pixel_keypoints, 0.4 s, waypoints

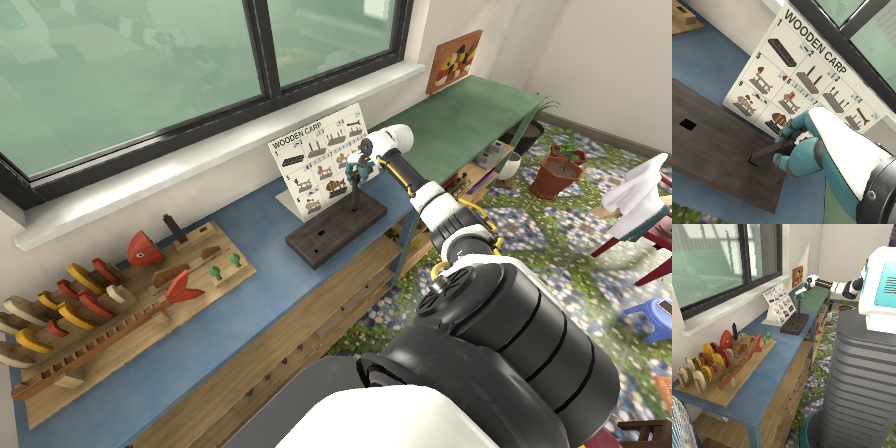R 68 -137 869, -1 65 76, -69 -55 47, 12, tips 15 33 124, 23 60 125, 7 60 125, -9 40 60, -20 39 54. Base. Head -43 49. Camera 740, 0 -65 -76

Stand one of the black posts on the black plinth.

R522392503522440506517436500t501511497i499495499m500495498r500500500l501500500 B500500500
